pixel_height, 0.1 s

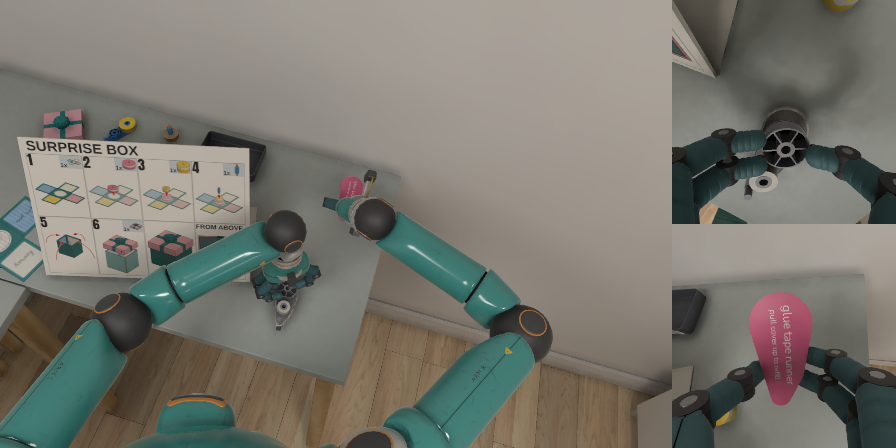R 100 975 655, -12 77 62, 97 21 -8, 27, tips 0 -23 145, 12 24 146, -12 18 146. L -21 1042 487, 1 100 0, 95 -1 32, 30, tips 0 26 130, 12 -22 130, -12 -21 130. Base. Camera 1077, 6 85 53, 100 -8 0

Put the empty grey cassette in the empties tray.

R347205102500500500485t500533484i500471488m500473487 L277282076504500498485t500494498i500504499m500503499 B500500500
